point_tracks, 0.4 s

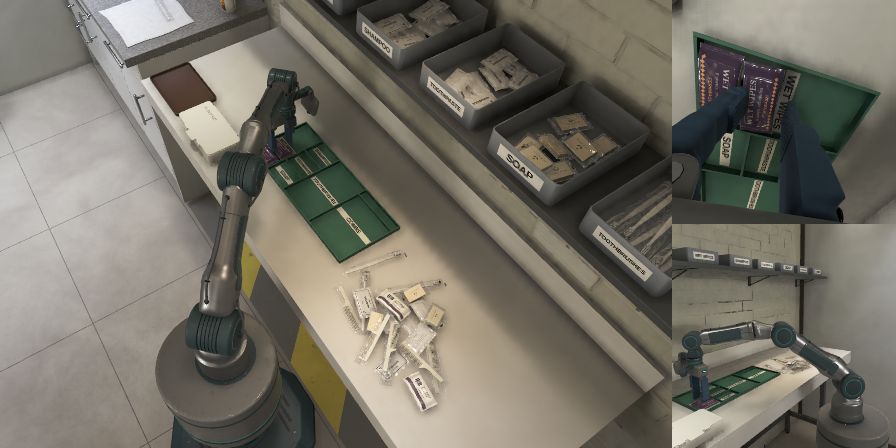R -161 -275 1904, -1 58 82, 83 -45 33, 44. Base. Camera 1422, 0 -58 -81
0: (284.0, 113.1, 1.806)
1: (277.9, 143.7, 1.894)
2: (294.7, 135.9, 1.915)
base: (0.000, 0.000, 0.000)

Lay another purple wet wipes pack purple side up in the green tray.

0: (286.3, 111.8, 1.808)
1: (278.7, 142.8, 1.892)
2: (295.5, 135.6, 1.915)
